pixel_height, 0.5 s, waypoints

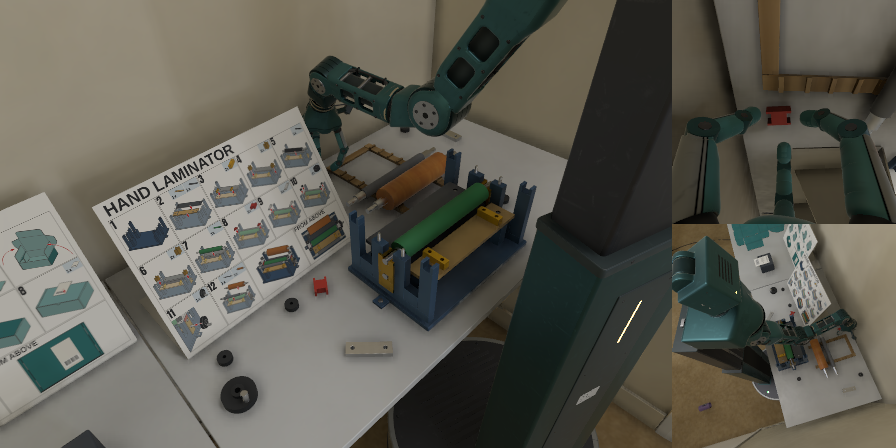R -83 645 965, -8 98 -16, 26 -13 -96, 50, tips 0 -40 153, 26 15 153, -26 15 152. Base. Camera 695, -5 66 75, 100 7 0

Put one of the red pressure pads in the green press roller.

R321163042518498490482t500515497i489494496m510494496
